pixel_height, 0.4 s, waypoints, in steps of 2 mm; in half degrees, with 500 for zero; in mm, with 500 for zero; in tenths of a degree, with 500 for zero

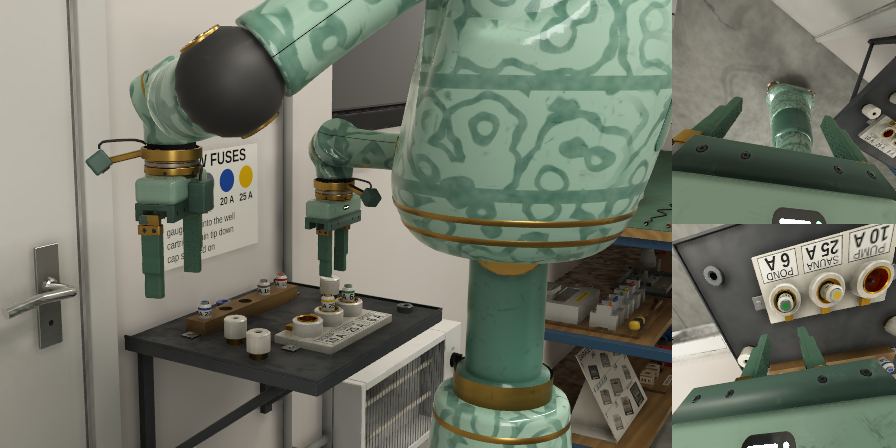R -1 380 1514, 0 100 1, -51 1 -86, 38. L -187 273 1039, 0 100 0, 20 0 98, 110. Base. Camera 1369, 0 20 98, 100 -1 0

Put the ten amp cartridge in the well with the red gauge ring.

R281259488500500499500 L173273548 B500500500
